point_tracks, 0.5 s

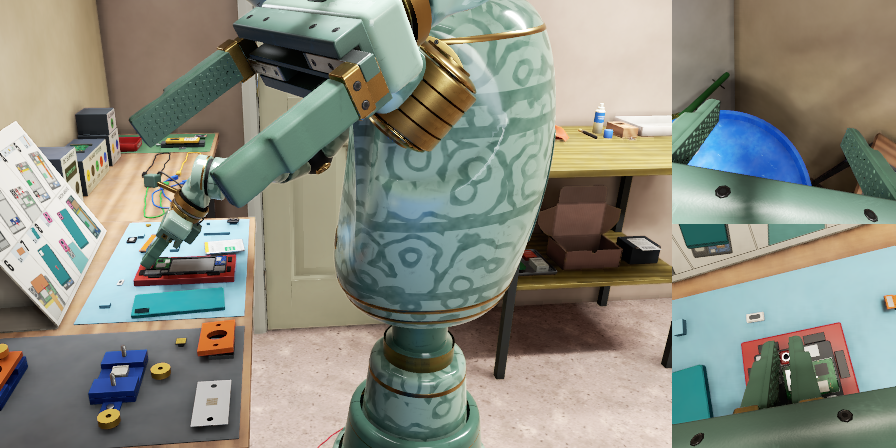R -363 68 1154, -63 75 22, -12 -37 92, 11. L -77 -42 320, -72 64 -27, -57 -33 75, 110. Base. Camera 531, 1 -93 -37
0: (183.3, 211.8, 1.128)
1: (146.6, 261.7, 1.140)
2: (149.3, 255.0, 1.169)
10: (351.6, 22.4, 0.352)
11: (150.8, 119.9, 0.368)
12: (247.5, 177.4, 0.271)
base: (0.000, 0.000, 0.000)

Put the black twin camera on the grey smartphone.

0: (183.5, 213.0, 1.128)
1: (145.6, 264.2, 1.133)
2: (149.7, 254.2, 1.176)
10: (351.7, 22.4, 0.352)
11: (150.9, 119.8, 0.368)
12: (247.6, 177.3, 0.271)
